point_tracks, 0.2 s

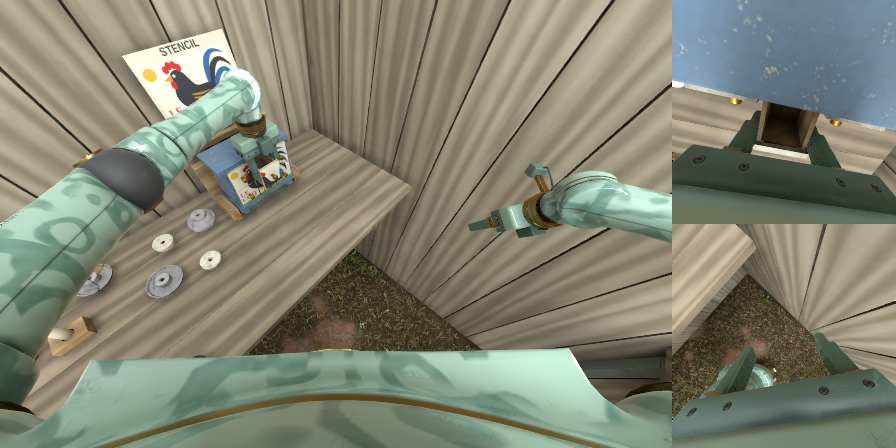R 390 -2 566, -10 18 98, 97 -20 13, 82. L -200 -159 645, 1 57 82, 68 -61 42, 57. Base. Camera 1454, 0 -56 -83
0: (535.2, 211.5, 0.449)
1: (471.1, 226.3, 0.560)
2: (506.7, 218.4, 0.573)
10: (252.9, 130.0, 0.547)
11: (276.3, 161.3, 0.662)
12: (254.6, 174.9, 0.629)
base: (0.000, 0.000, 0.000)

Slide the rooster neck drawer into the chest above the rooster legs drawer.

0: (535.2, 211.5, 0.449)
1: (471.1, 226.4, 0.560)
2: (506.7, 218.4, 0.573)
10: (253.0, 130.2, 0.547)
11: (278.7, 159.9, 0.665)
12: (252.0, 176.8, 0.626)
